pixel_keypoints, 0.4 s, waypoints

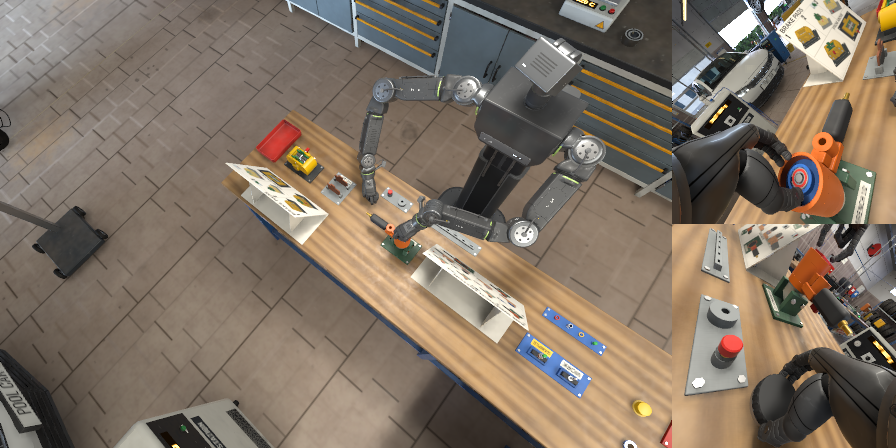R 173 -132 1670, 12 35 93, 8 93 -36, 55, tips 13 4 105, 20 71 105, 5 71 105, -8 34 55, -18 33 50. L 271 37 1425, 12 33 94, 93 -36 1, 34, tips 12 -16 104, 20 -62 106, 6 -62 105, -9 -34 55, -18 -33 50. Base. Camera 1548, -12 -35 -93

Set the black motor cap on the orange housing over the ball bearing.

R535437492534447491536463494t501520499i499490499m500490498r500500496l501500497 L574498480579509482564518482t500500500i500500500m500500500r500500500l500500500 B500500500
